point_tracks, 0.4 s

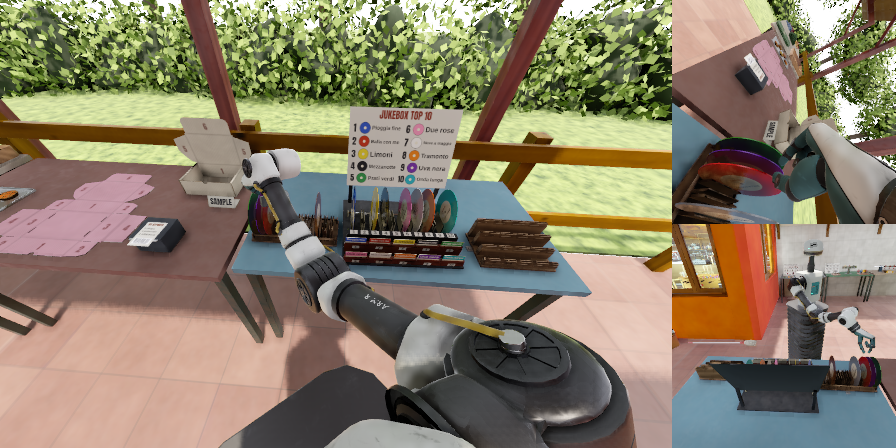R -252 -104 752, -7 31 95, -97 -25 1, 3, tips 15 34 124, 16 59 125, 6 44 74, -10 40 66, -21 39 60. Base. Head -31 43. Camera 680, 2 -71 -70
0: (249.7, 173.4, 0.639)
1: (263.3, 192.9, 0.752)
2: (256.8, 191.3, 0.752)
3: (0.015, 0.034, 0.124)
4: (0.016, 0.059, 0.125)
5: (0.006, 0.044, 0.074)
6: (-0.010, 0.040, 0.066)
7: (-0.021, 0.039, 0.060)
base: (0.000, 0.000, 0.000)
head: (-0.550, 0.751)

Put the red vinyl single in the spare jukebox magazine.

0: (250.3, 173.3, 0.638)
1: (263.7, 192.9, 0.751)
2: (257.3, 191.2, 0.751)
4: (0.015, 0.059, 0.125)
base: (0.000, 0.000, -0.001)
